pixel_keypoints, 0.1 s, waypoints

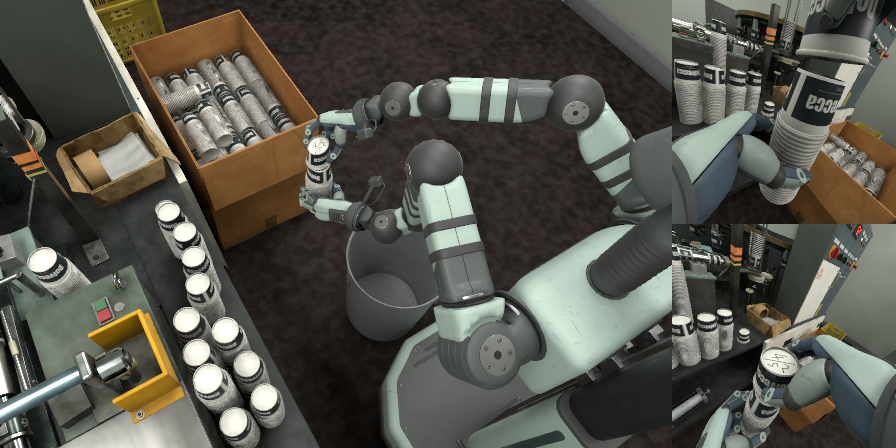R -32 -151 1037, -38 73 57, -77 -59 24, 39, tips 12 15 104, 20 67 105, 5 67 105, -8 35 49. L -37 -81 1158, -28 -56 78, 96 -21 19, 57, tips 12 -7 105, 19 -79 107, 6 -75 105, -9 -36 47. Camera 1726, 5 -49 -87

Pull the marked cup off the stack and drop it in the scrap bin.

R507305482493390485476373481t501516497i499492499m500492498r500499500 L497489500496442499470450501t501481498i500505501m499513498r500501500
